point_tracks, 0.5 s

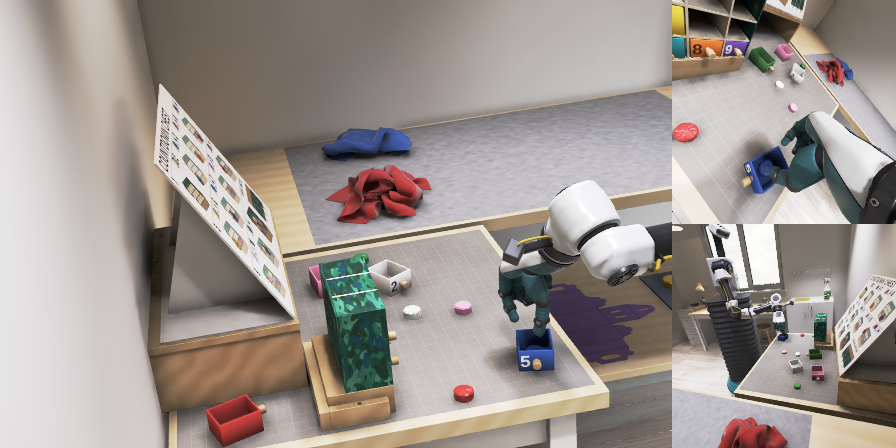R 275 140 1397, 11 91 39, -50 -29 81, 22, tips 15 21 124, 15 73 125, 7 43 74, -10 40 66, -21 39 59. Base. Camera 772, -11 -91 -40
0: (521.6, 244.6, 1.350)
1: (534.5, 324.9, 1.380)
2: (515.4, 314.2, 1.415)
3: (0.015, 0.021, 0.124)
4: (0.015, 0.073, 0.125)
5: (0.007, 0.043, 0.074)
6: (-0.010, 0.040, 0.066)
7: (-0.021, 0.039, 0.059)
base: (0.000, 0.000, 0.000)

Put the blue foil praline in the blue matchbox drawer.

0: (515.6, 242.8, 1.358)
1: (531.8, 324.0, 1.384)
2: (506.7, 310.7, 1.427)
3: (0.015, 0.013, 0.124)
4: (0.015, 0.080, 0.125)
6: (-0.010, 0.041, 0.066)
